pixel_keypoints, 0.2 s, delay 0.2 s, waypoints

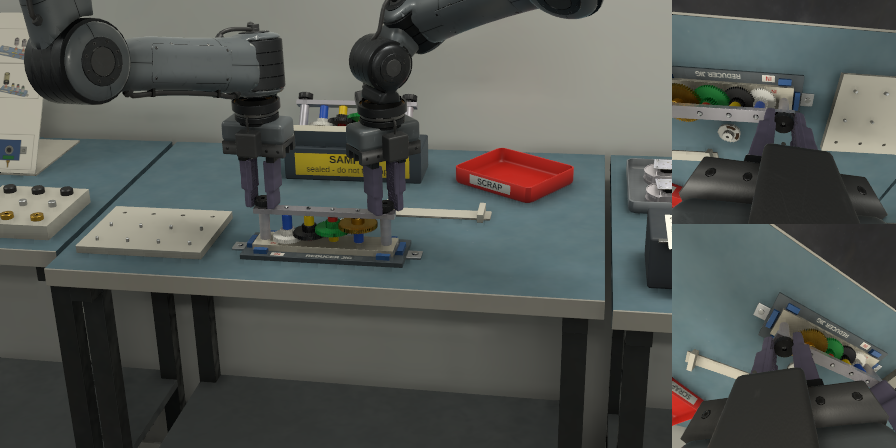R 71 -31 1618, 5 92 39, -89 22 -40, 24. L -109 -39 1659, 4 92 39, -94 -9 32, 24. Base. Camera 693, -4 -92 -39

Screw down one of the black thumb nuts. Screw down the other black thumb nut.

R544349500558469491536466509 L421344500423454505430465495 B500500500
